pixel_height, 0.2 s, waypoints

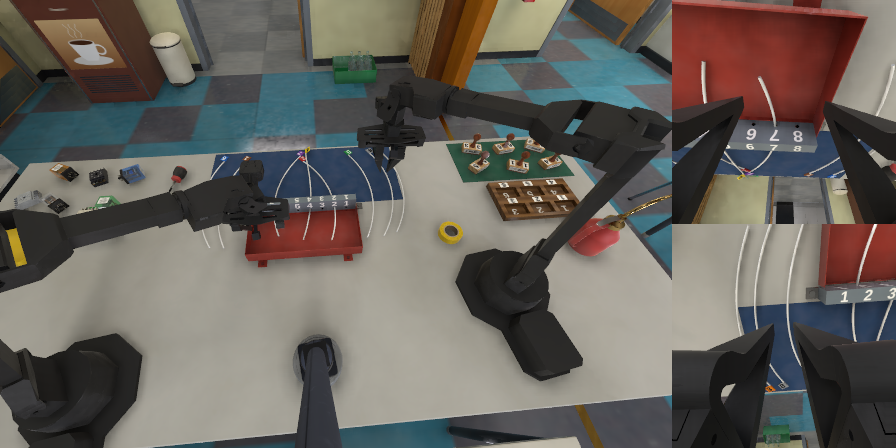R 122 502 514, -3 100 0, -100 -3 -7, 16. L -181 579 387, -3 96 27, -100 0 -8, 66. Camera 654, 0 83 56, 100 0 0

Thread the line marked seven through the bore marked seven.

R383166153500500500499 L247218109
